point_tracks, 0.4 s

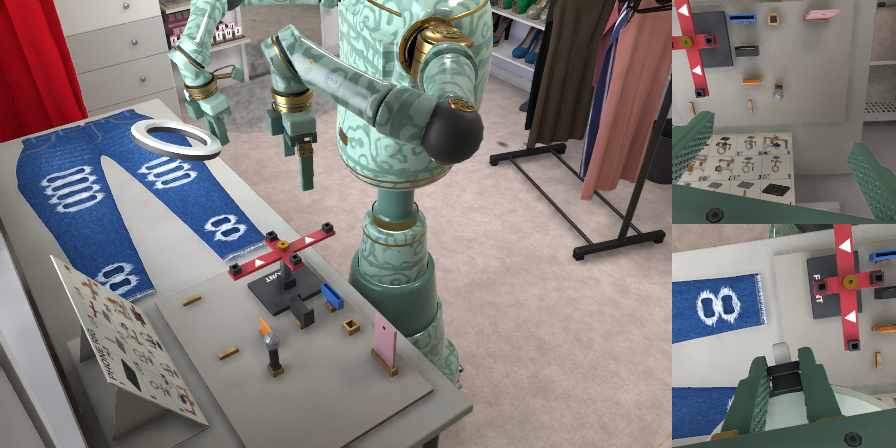R -270 -203 1427, 16 70 70, 64 46 -61, 25. L -69 -105 1106, 2 79 61, 32 58 -75, 110. Base. Camera 1144, -2 -79 -61
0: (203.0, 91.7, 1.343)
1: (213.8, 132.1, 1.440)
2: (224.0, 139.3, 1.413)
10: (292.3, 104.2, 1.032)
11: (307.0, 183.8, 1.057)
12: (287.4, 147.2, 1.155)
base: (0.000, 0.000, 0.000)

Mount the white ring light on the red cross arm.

0: (212.9, 98.1, 1.351)
1: (219.0, 140.9, 1.440)
2: (228.4, 146.0, 1.421)
10: (292.5, 104.2, 1.032)
11: (307.1, 183.8, 1.057)
12: (287.5, 147.2, 1.155)
